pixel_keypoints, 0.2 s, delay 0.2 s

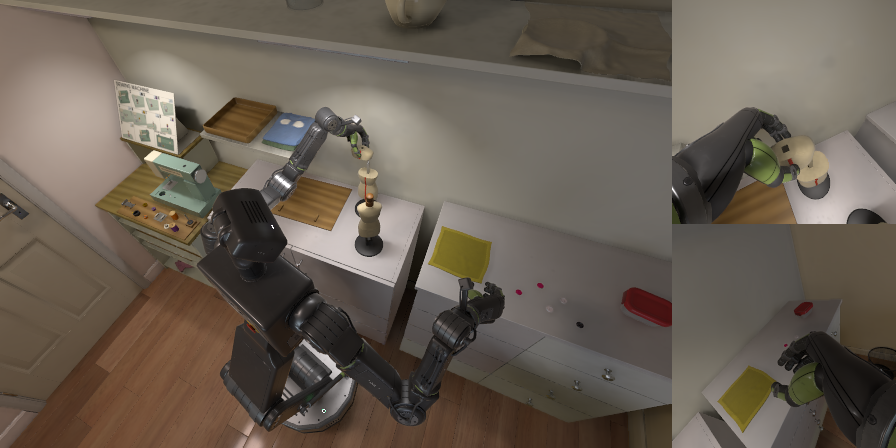R 392 170 852, 18 -30 94, 98 10 -15, 27, tips 15 26 124, 21 68 126, 4 68 125, -12 68 121, -28 71 110. L 103 -293 1230, 38 70 61, -46 71 -53, 41, tips 15 -16 124, 24 -71 125, 6 -73 125, -10 -43 56, -22 -41 51. Base. Camera 1147, -7 -60 -80

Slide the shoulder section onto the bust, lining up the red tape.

R655628500631590501653593499t500500500i500501500m500500500r500500500l500500500 L522353488529399493534388486t501477495i499511497m500512496r500500500l500500500 B500500500
